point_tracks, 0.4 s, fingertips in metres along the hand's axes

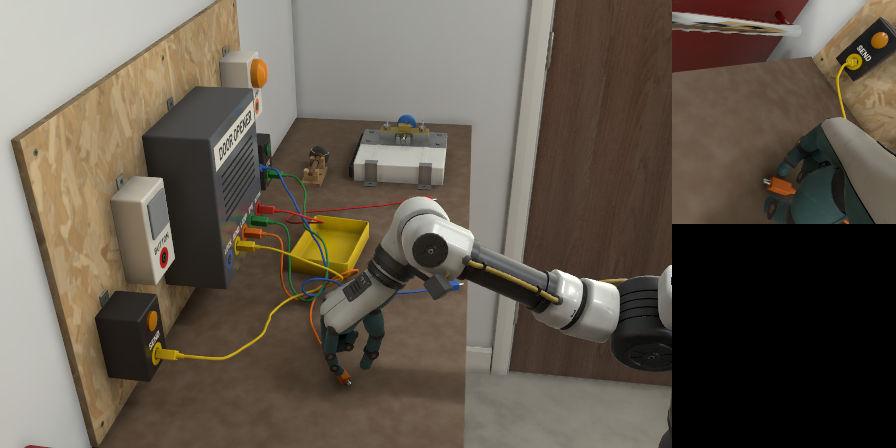R 22 198 1007, 2 87 49, -95 16 -25, 12, tips 15 27 124, 15 66 126, 6 43 74, -10 40 66, -21 39 59. Base. Camera 700, -2 -87 -49
0: (350.0, 293.1, 0.948)
1: (361.6, 360.7, 1.011)
2: (339.9, 365.5, 1.003)
3 thumb: (0.015, 0.027, 0.124)
4 index: (0.015, 0.066, 0.126)
5 middle: (0.006, 0.043, 0.074)
6 ring: (-0.010, 0.040, 0.066)
7 little: (-0.021, 0.039, 0.059)
base: (0.000, 0.000, 0.000)

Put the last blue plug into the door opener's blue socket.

0: (388.5, 269.0, 0.937)
1: (404.5, 338.1, 0.998)
2: (383.8, 345.5, 0.988)
5 middle: (0.007, 0.043, 0.074)
6 ring: (-0.010, 0.040, 0.065)
